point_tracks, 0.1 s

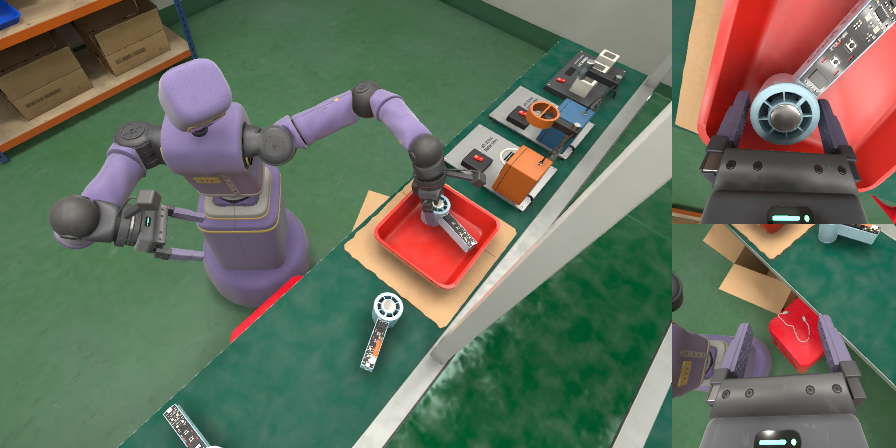R -243 21 666, 82 17 54, 17 84 -52, 68. L 232 -37 891, 29 61 74, -38 78 -50, 68. Camera 778, 2 -53 -85
0: (118.2, 223.2, 0.601)
1: (196.4, 214.1, 0.689)
2: (195.4, 257.2, 0.643)
10: (428.7, 170.7, 0.803)
11: (429.5, 221.9, 0.870)
12: (439.0, 193.3, 0.913)

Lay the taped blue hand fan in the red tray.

0: (118.3, 223.2, 0.600)
1: (196.5, 214.1, 0.688)
2: (195.5, 257.2, 0.643)
10: (430.3, 166.7, 0.792)
11: (431.0, 218.9, 0.858)
12: (440.6, 190.1, 0.902)
